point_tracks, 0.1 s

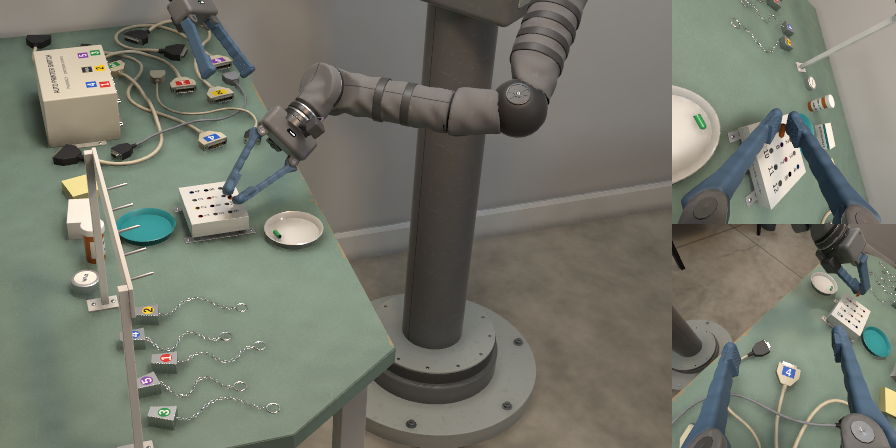R -208 -295 2152, 50 86 -12, -45 13 -88, 124. L -172 -53 1911, -63 74 -24, -70 -67 -22, 7. Camera 1128, 3 -82 -57
0: (196.6, 17.0, 2.167)
1: (246.2, 68.7, 2.215)
2: (205.9, 69.7, 2.089)
10: (279.2, 141.2, 1.940)
11: (228.4, 186.6, 1.908)
12: (239.6, 197.2, 1.914)

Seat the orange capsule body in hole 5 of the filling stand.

0: (196.5, 17.0, 2.167)
1: (246.2, 68.7, 2.215)
2: (205.8, 69.7, 2.089)
10: (273.1, 153.7, 1.965)
11: (216.7, 185.9, 1.916)
12: (227.7, 196.4, 1.908)
